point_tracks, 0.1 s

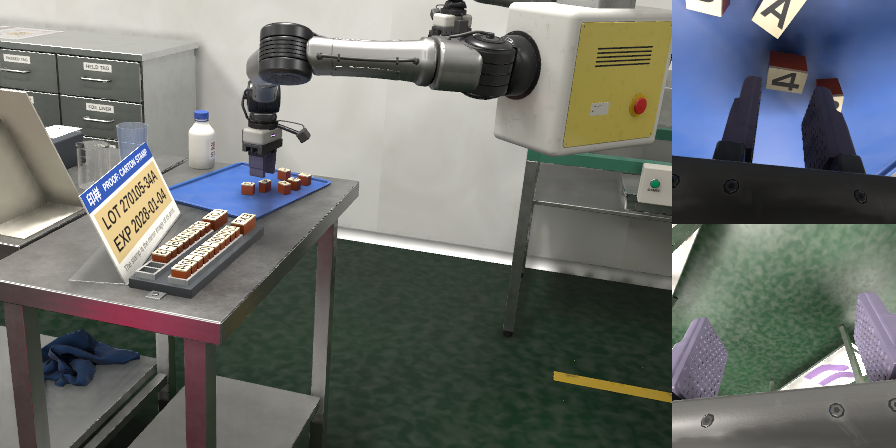R 305 -459 2068, -5 94 35, 86 -14 50, 94. L -174 -129 1812, -5 94 34, -44 29 -85, 32. Base. Camera 572, 5 -94 -35
0: (452.7, 6.6, 2.026)
1: (431.3, 53.3, 2.040)
2: (464.5, 52.1, 2.096)
10: (262.2, 118.4, 1.771)
11: (255.3, 171.0, 1.789)
12: (267.0, 166.0, 1.834)
base: (0.000, 0.000, 0.000)

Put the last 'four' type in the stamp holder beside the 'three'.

0: (452.7, 6.6, 2.026)
1: (431.3, 53.3, 2.040)
2: (464.6, 52.1, 2.096)
10: (261.9, 121.4, 1.772)
11: (255.0, 174.0, 1.791)
12: (266.7, 168.9, 1.835)
